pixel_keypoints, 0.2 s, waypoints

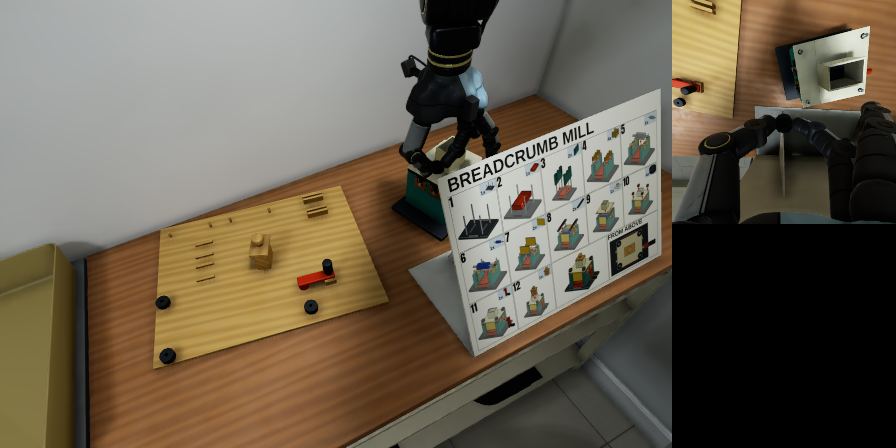R 179 -111 677, 11 65 75, 89 -40 22, 19, tips 0 -22 175, 30 107 171, 0 20 177, -30 95 176. Base. Camera 653, -8 -67 -74

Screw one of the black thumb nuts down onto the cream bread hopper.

R622305528608397528619391521t500508497i500500500m500487496r500500500 B500500500
